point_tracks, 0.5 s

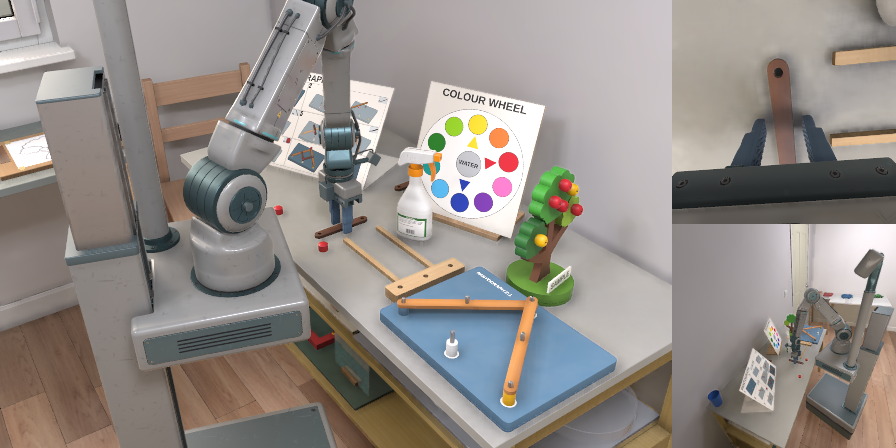R 12 -2 1620, 4 85 52, 53 42 -74, 40. Camera 852, -4 -85 -52
0: (338.4, 175.8, 1.558)
1: (333.6, 216.9, 1.642)
2: (347.5, 227.9, 1.598)

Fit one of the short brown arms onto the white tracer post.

0: (338.4, 176.3, 1.559)
1: (338.0, 220.9, 1.629)
2: (342.8, 224.7, 1.613)
